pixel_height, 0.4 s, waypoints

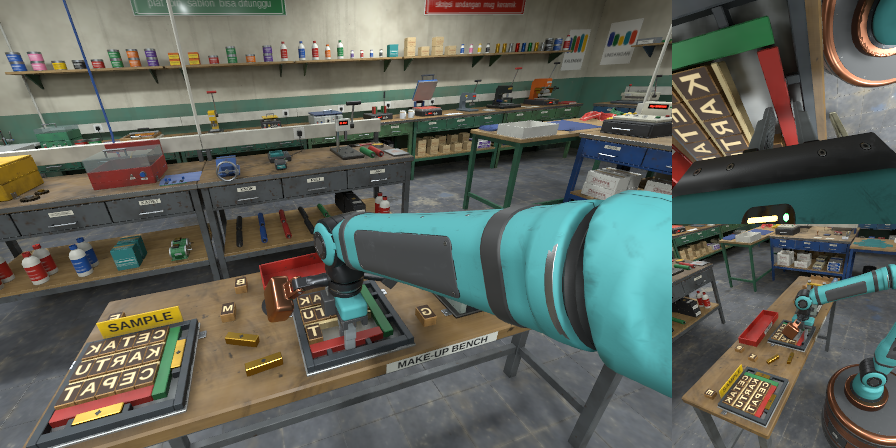R -1 469 454, 0 100 -1, 29 -1 -96, 26. Camera 498, -2 43 90, 100 5 0

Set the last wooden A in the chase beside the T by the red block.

R350316069500500500500
